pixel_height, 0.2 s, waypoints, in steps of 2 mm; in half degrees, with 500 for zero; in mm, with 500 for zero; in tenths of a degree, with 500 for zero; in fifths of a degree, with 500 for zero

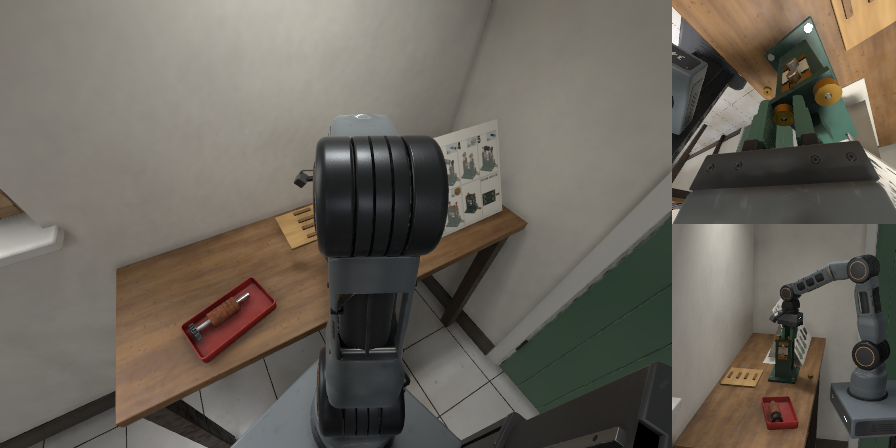R 24 477 492, 0 100 -1, -5 1 100, 24. Base. Head -45 46. Camera 1443, 0 72 70, 100 0 0

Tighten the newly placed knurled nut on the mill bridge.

R345214483500557500476 B500500500
